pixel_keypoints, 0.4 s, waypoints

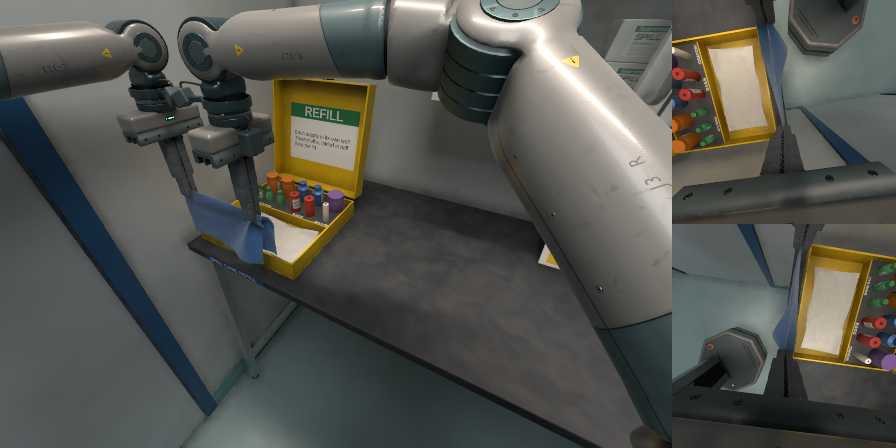R -160 -23 512, 0 81 59, 49 -51 70, 2. L -321 -76 587, 0 81 59, -50 51 -70, 2. Base. Head -2 36. Camera 478, 0 -80 -59

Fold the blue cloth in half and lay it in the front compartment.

R403389496413484501419477493 L332363497349449501356443494 B499499500
